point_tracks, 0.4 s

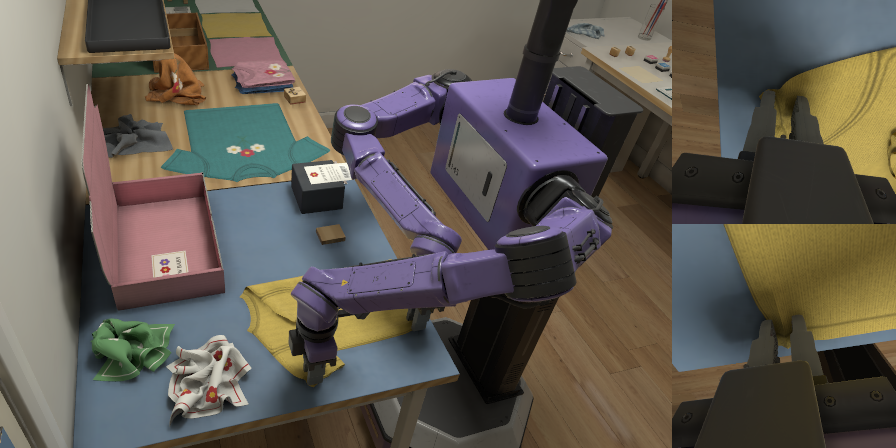R 165 197 1156, -8 76 65, -29 -64 72, 17. L -42 273 1042, -8 76 64, -29 -63 72, 19. Base. Camera 896, 7 -76 -64
0: (426.0, 278.0, 1.078)
1: (419.0, 325.6, 1.143)
2: (412.0, 312.0, 1.169)
10: (315.9, 328.8, 0.965)
11: (309.6, 362.1, 1.056)
12: (315.0, 379.3, 1.028)
base: (0.000, 0.000, 0.000)

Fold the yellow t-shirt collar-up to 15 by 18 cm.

0: (424.4, 277.3, 1.083)
1: (416.8, 323.2, 1.150)
2: (411.3, 312.7, 1.170)
10: (315.0, 327.8, 0.969)
11: (309.4, 362.2, 1.058)
12: (313.7, 375.9, 1.036)
